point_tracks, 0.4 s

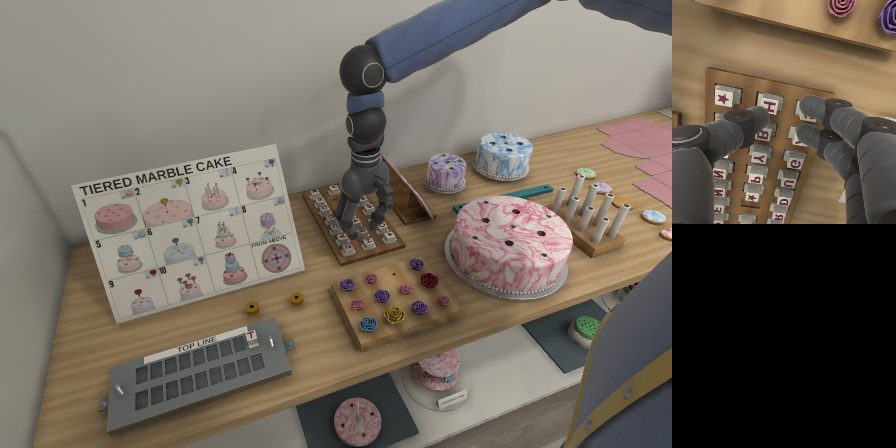R 66 6 971, 3 77 63, -87 33 -36, 27, tips 0 -25 177, 15 24 178, -15 24 178. Camera 1563, -3 -77 -64
0: (364.0, 182.8, 0.895)
1: (371.7, 222.4, 0.979)
2: (354.7, 229.0, 0.962)
3: (0.000, -0.025, 0.177)
4: (0.015, 0.024, 0.178)
5: (-0.015, 0.024, 0.178)

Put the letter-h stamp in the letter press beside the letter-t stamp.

0: (369.7, 188.5, 0.921)
1: (377.3, 227.0, 1.004)
2: (360.0, 232.4, 0.991)
3: (0.000, -0.026, 0.177)
